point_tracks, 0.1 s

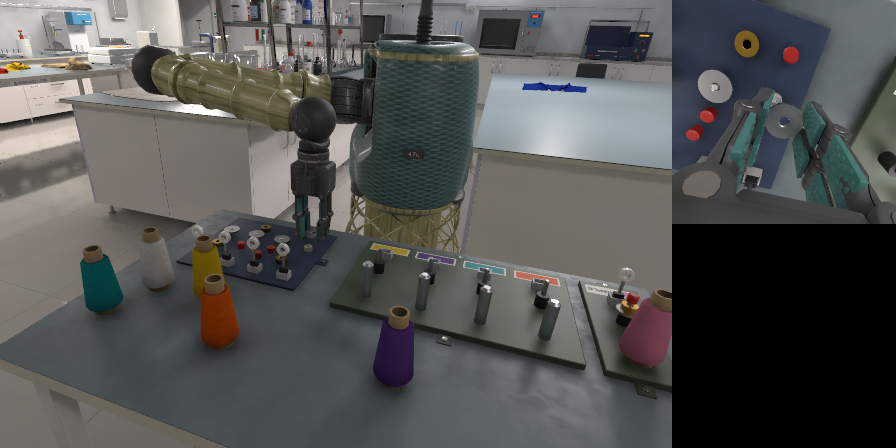R -49 10 891, -3 91 42, 94 17 -30, 32. Camera 455, 3 -90 -43
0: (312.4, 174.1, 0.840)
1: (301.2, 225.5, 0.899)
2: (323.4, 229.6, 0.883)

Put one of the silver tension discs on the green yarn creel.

0: (330.1, 170.0, 0.814)
1: (319.4, 223.5, 0.871)
2: (338.4, 227.0, 0.859)
